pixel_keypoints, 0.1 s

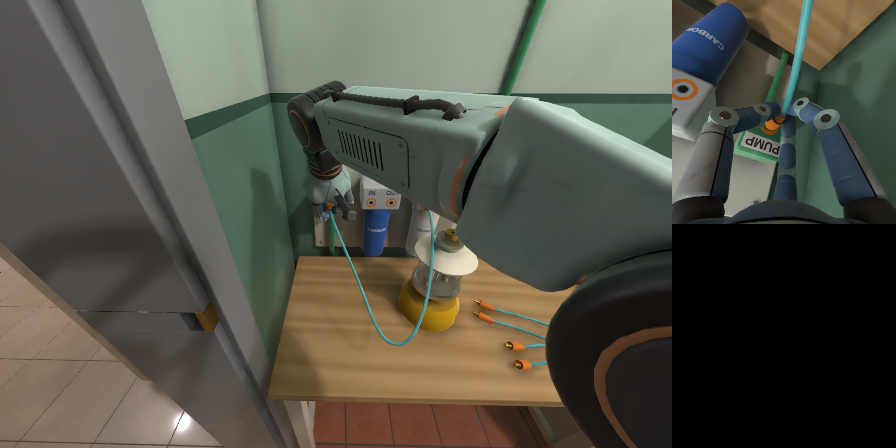R -18 -34 533, 0 44 90, -100 -2 1, 8, tips 0 -13 144, 10 0 149, -7 10 147. Base. Camera 523, 0 -82 -57

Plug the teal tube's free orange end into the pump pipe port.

R490429516496475513487475513t500510495i499500500m501487497 B500500500
